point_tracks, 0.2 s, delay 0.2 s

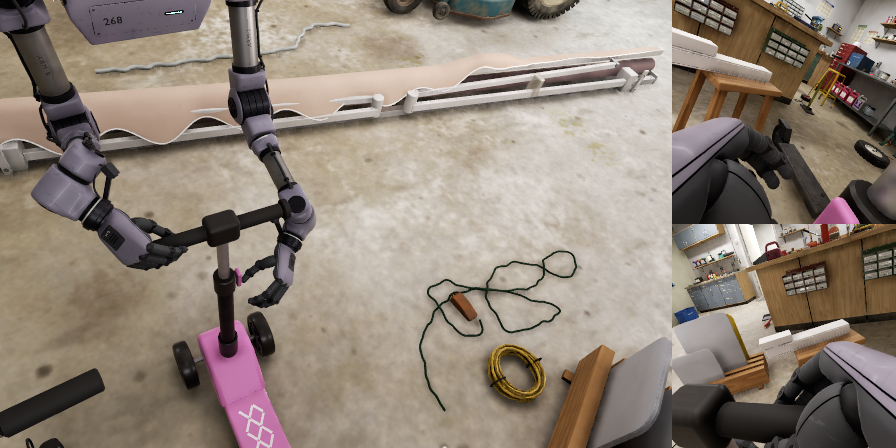R -317 40 938, 58 17 80, 47 73 -49, 16, tips 14 29 124, 22 65 126, 5 55 126, -11 50 120, -29 53 108. L -210 159 1150, -84 54 3, -45 -74 50, 52, tips 10 -13 124, 23 -79 125, 5 -80 125, -14 -80 122, -35 -80 110. Base. Camera 1549, 15 -62 -77
0: (118.3, 234.5, 0.842)
1: (172.6, 236.5, 0.947)
2: (178.1, 250.1, 0.929)
3: (0.014, 0.029, 0.124)
4: (0.022, 0.065, 0.126)
5: (0.005, 0.055, 0.126)
6: (-0.011, 0.050, 0.120)
7: (-0.029, 0.053, 0.108)
10: (290.2, 261.9, 1.147)
11: (243.6, 276.6, 1.168)
12: (254.3, 300.3, 1.132)
13: (0.010, -0.013, 0.124)
14: (0.023, -0.079, 0.125)
15: (0.005, -0.080, 0.125)
16: (-0.014, -0.080, 0.122)
17: (-0.035, -0.080, 0.110)
base: (0.000, 0.000, 0.000)

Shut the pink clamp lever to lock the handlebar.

0: (118.5, 234.7, 0.843)
1: (173.8, 239.3, 0.944)
2: (177.3, 247.8, 0.933)
3: (0.015, 0.035, 0.122)
4: (0.022, 0.061, 0.125)
5: (0.005, 0.054, 0.125)
7: (-0.030, 0.053, 0.108)
10: (287.8, 262.0, 1.147)
11: (241.2, 277.7, 1.165)
12: (251.8, 300.2, 1.131)
13: (0.022, -0.016, 0.125)
14: (0.024, -0.080, 0.126)
